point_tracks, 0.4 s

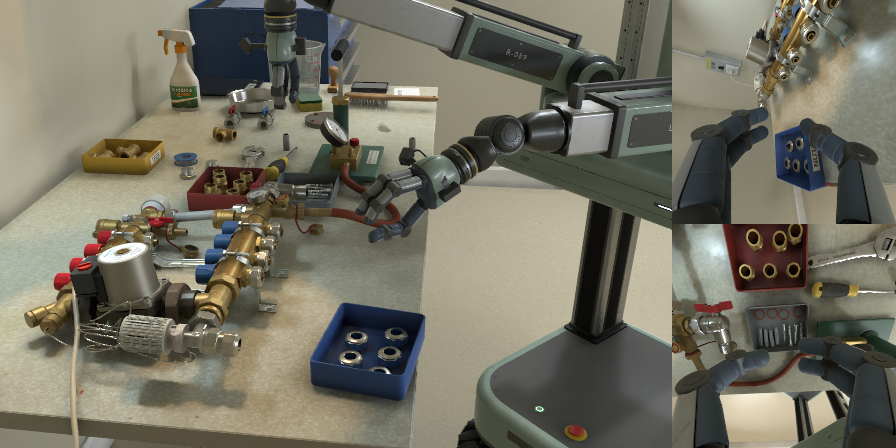R -100 -230 1431, 2 90 43, 14 -43 89, 28, tips 0 -23 130, 12 22 130, -12 22 130. L 56 -2 1088, -81 55 -20, 25 63 74, 34, tips 0 26 145, 12 -25 146, -12 -25 146. Camera 1361, -1 -90 -43
0: (280.8, 43.1, 1.378)
1: (281.4, 108.6, 1.409)
2: (286.4, 101.5, 1.452)
3: (0.000, -0.023, 0.130)
4: (0.012, 0.022, 0.130)
5: (-0.012, 0.022, 0.130)
10: (435.8, 178.1, 1.112)
11: (376.6, 233.2, 1.108)
12: (368.9, 210.1, 1.068)
13: (0.000, 0.026, 0.145)
14: (0.012, -0.025, 0.146)
15: (-0.012, -0.025, 0.146)

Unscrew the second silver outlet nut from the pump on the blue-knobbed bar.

4: (0.012, 0.021, 0.130)
5: (-0.012, 0.021, 0.130)
10: (418.7, 197.6, 1.107)
11: (349.8, 240.7, 1.106)
12: (341.4, 211.5, 1.077)
